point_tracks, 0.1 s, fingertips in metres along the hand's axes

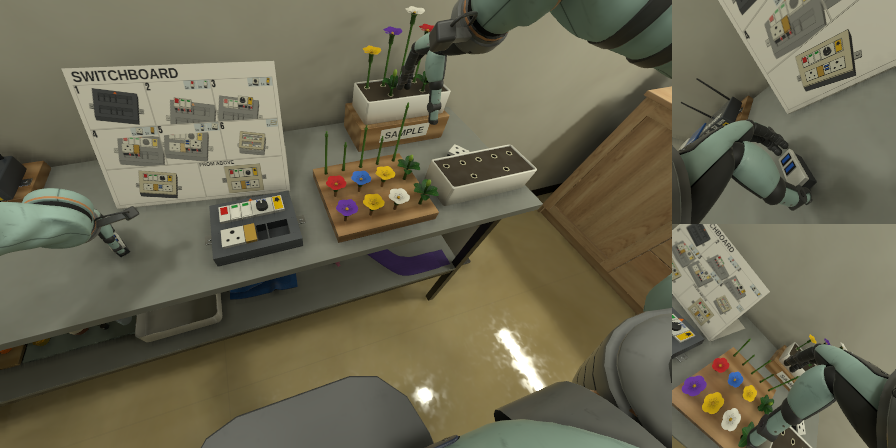R 126 -192 429, -4 60 80, -30 -77 56, 81, tips 13 -10 103, 18 89 104, 3 90 105. L -474 34 593, -4 59 80, 71 58 -40, 56, tips 12 -5 105, 18 -74 106, 4 -73 105. Base. Camera 552, 4 -59 -80
0: (444.3, 2.6, 0.333)
1: (432.8, 116.8, 0.401)
2: (402.2, 82.4, 0.457)
3 thumb: (0.013, -0.010, 0.103)
4 index: (0.018, 0.089, 0.104)
5 middle: (0.003, 0.090, 0.105)
10: (71.9, 202.1, 0.497)
11: (119.8, 249.9, 0.578)
12: (105.8, 228.3, 0.609)
13 thumb: (0.012, -0.005, 0.105)
14 index: (0.018, -0.074, 0.106)
15 middle: (0.004, -0.073, 0.105)
base: (0.000, 0.000, 0.000)

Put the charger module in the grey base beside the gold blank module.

0: (444.7, 2.5, 0.332)
1: (433.0, 116.9, 0.401)
2: (402.4, 82.4, 0.457)
10: (73.6, 203.4, 0.500)
11: (120.7, 250.3, 0.582)
12: (107.2, 229.6, 0.611)
13 thumb: (0.013, -0.005, 0.105)
14 index: (0.018, -0.075, 0.106)
15 middle: (0.003, -0.073, 0.105)
